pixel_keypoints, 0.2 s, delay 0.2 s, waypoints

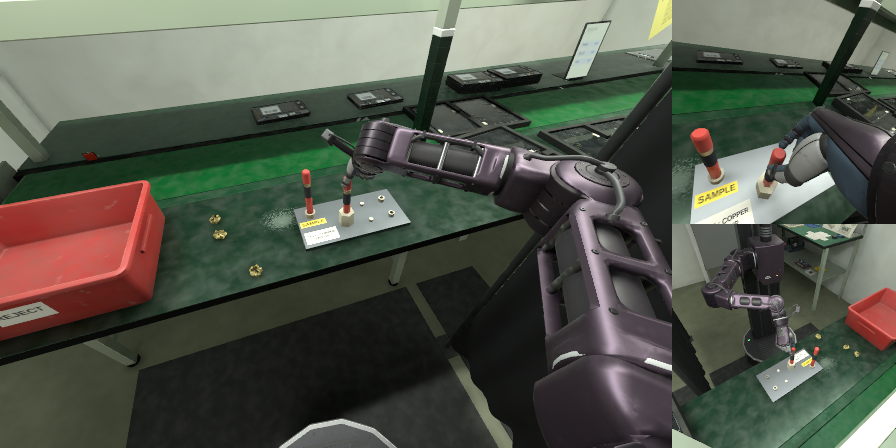R 29 -103 609, -38 49 78, 44 -65 62, 15, tips 12 20 105, 13 58 106, 5 38 60, -8 34 53, -18 32 48. Camera 1277, -1 -69 -72

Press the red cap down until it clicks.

R538363478508431478516416486t500497500i499503500m500500501r500500502l500500501
